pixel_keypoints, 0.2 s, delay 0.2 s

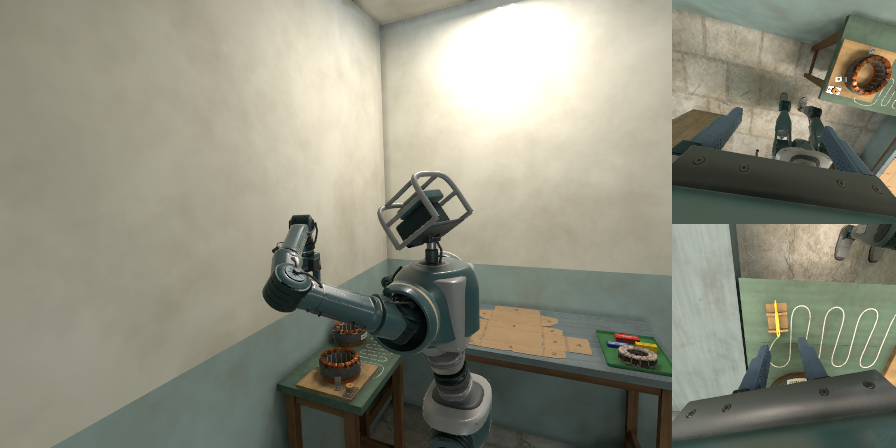R 263 483 1771, 4 99 11, -23 12 -97, 39. L -89 211 1080, 5 99 11, 49 -12 86, 110. Base. Camera 791, -5 -99 -11

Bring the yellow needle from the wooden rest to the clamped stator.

R550619511552650511549657513 L467545500
